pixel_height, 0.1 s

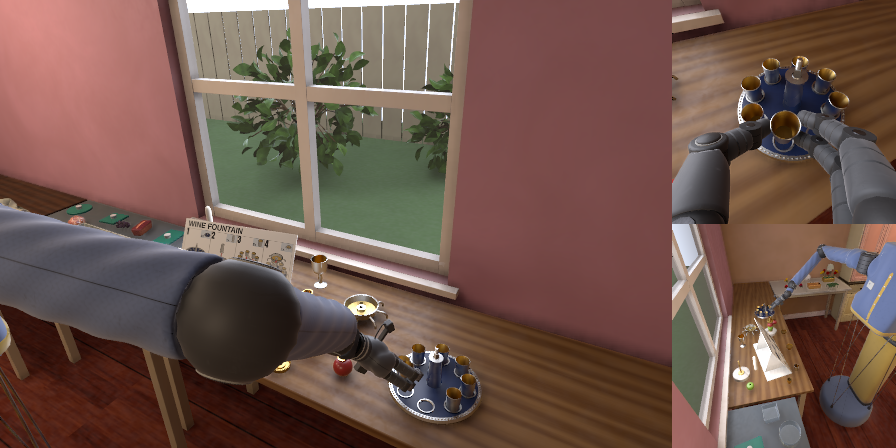R 139 807 817, 60 72 35, 50 1 -87, 29, tips 0 -27 176, 15 26 178, -15 24 178. Base. Camera 898, -2 44 90, 100 4 0

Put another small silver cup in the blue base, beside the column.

R403374072500500499485t500503499i500498500m500498499 B500500500
